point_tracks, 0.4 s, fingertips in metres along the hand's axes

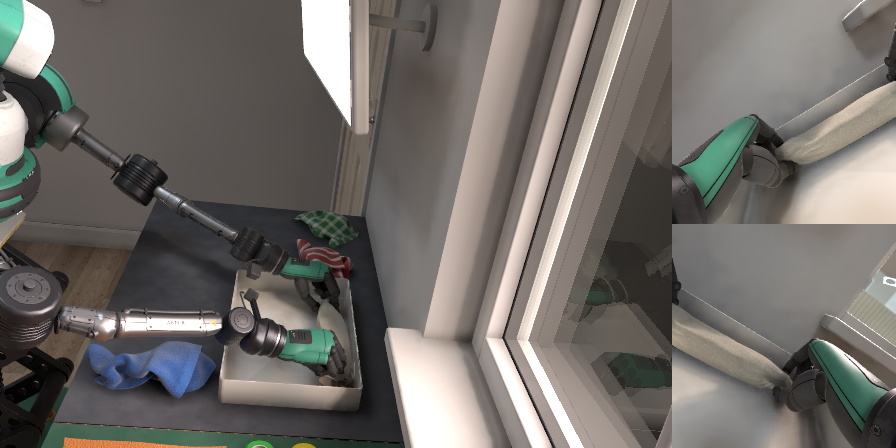R -7 275 1223, 37 75 55, 92 -36 -13, 3, tips 15 33 124, 16 60 126, 7 44 70, -10 41 62, -21 40 57. L -18 183 1407, 37 88 30, -93 35 14, 2, tips 15 -35 124, 16 -60 125, 6 -44 72, -10 -41 63, -21 -39 58. Base. Camera 808, 13 -89 -44
0: (306.0, 327.5, 1.157)
1: (325.7, 372.0, 1.224)
2: (337.2, 367.8, 1.221)
3 thumb: (0.015, 0.033, 0.124)
4 index: (0.016, 0.060, 0.126)
5 middle: (0.007, 0.044, 0.070)
6 ring: (-0.010, 0.041, 0.062)
7 little: (-0.021, 0.040, 0.057)
10: (305.1, 260.3, 1.370)
11: (321.9, 309.9, 1.408)
12: (331.4, 306.5, 1.405)
13 thumb: (0.015, -0.035, 0.124)
14 index: (0.016, -0.060, 0.125)
15 middle: (0.006, -0.044, 0.072)
16 ring: (-0.010, -0.041, 0.063)
17 little: (-0.021, -0.039, 0.058)
base: (0.000, 0.000, 0.000)

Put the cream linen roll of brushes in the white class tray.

0: (307.0, 326.0, 1.156)
1: (323.3, 371.7, 1.224)
2: (339.6, 366.1, 1.220)
3 thumb: (0.015, 0.027, 0.124)
4 index: (0.015, 0.066, 0.126)
5 middle: (0.007, 0.044, 0.073)
6 ring: (-0.010, 0.041, 0.066)
7 little: (-0.021, 0.039, 0.059)
10: (306.0, 259.2, 1.370)
11: (318.8, 310.2, 1.409)
12: (334.3, 305.0, 1.404)
13 thumb: (0.015, -0.024, 0.124)
14 index: (0.015, -0.066, 0.125)
15 middle: (0.007, -0.044, 0.074)
16 ring: (-0.010, -0.041, 0.066)
17 little: (-0.021, -0.039, 0.060)
